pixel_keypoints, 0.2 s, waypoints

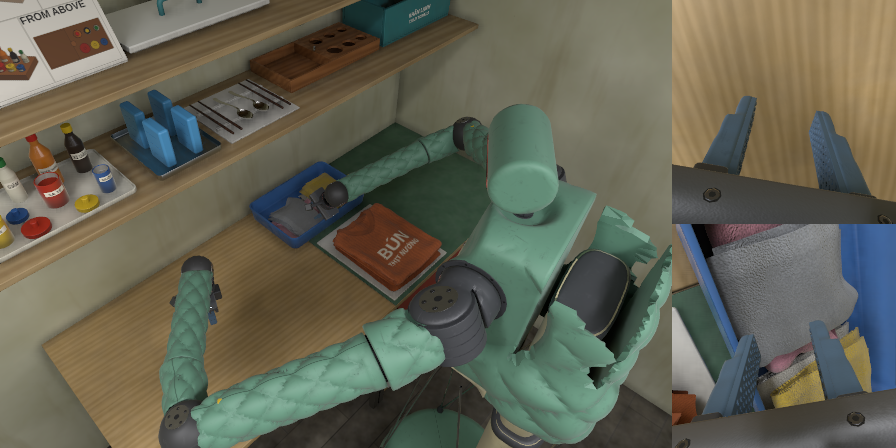R -86 -49 1895, -43 27 86, -57 -82 -3, 39. L -383 278 1516, 0 70 71, -39 -65 65, 42. Base. Camera 1440, 0 -71 -71

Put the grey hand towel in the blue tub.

R486463500478489499470470501 L368598500373622500378645500 B500500500
